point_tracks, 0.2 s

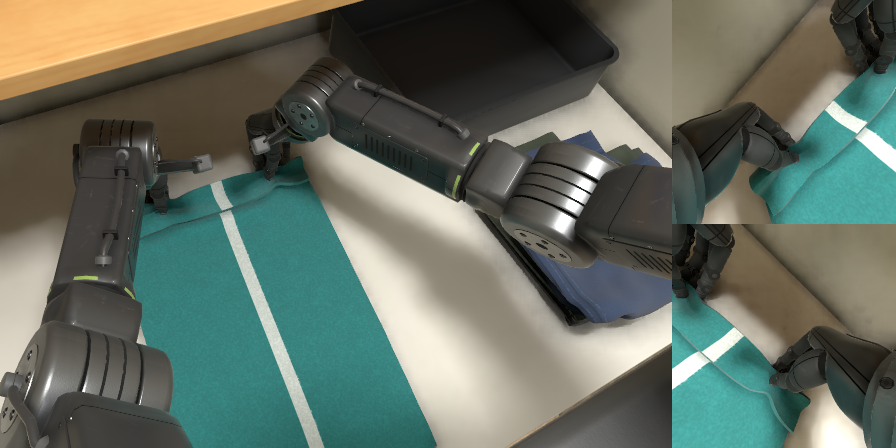R -100 -80 893, -10 69 72, -58 -63 52, 2, tips 13 28 106, 19 43 106, 3 42 107, -10 38 103, -24 40 92. L -233 -33 844, 1 64 77, 29 73 -62, 4, tips 13 -26 106, 18 -43 106, 3 -42 106, -11 -39 102, -24 -40 92. Base. Camera 737, 13 -53 -84
0: (265.6, 95.1, 0.807)
1: (268.0, 170.6, 0.888)
2: (259.8, 161.5, 0.899)
3: (0.013, 0.028, 0.106)
4: (0.019, 0.043, 0.106)
5: (0.003, 0.042, 0.107)
6: (-0.010, 0.038, 0.103)
7: (-0.024, 0.040, 0.092)
10: (136.9, 129.4, 0.752)
11: (160.5, 204.2, 0.836)
12: (158.4, 191.5, 0.851)
13: (0.013, -0.026, 0.106)
14: (0.018, -0.043, 0.106)
15: (0.003, -0.042, 0.106)
16: (-0.011, -0.039, 0.102)
17: (-0.024, -0.040, 0.092)
base: (0.000, 0.000, 0.000)

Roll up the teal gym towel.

0: (266.6, 95.0, 0.805)
1: (267.9, 169.7, 0.887)
2: (260.4, 161.4, 0.898)
3: (0.019, 0.076, 0.076)
4: (0.015, 0.018, 0.092)
5: (0.005, 0.030, 0.098)
7: (-0.023, 0.040, 0.092)
10: (136.4, 129.8, 0.751)
11: (159.8, 203.6, 0.837)
12: (158.1, 192.9, 0.849)
13: (0.018, -0.069, 0.082)
14: (0.015, -0.020, 0.093)
15: (0.004, -0.032, 0.099)
16: (-0.011, -0.039, 0.103)
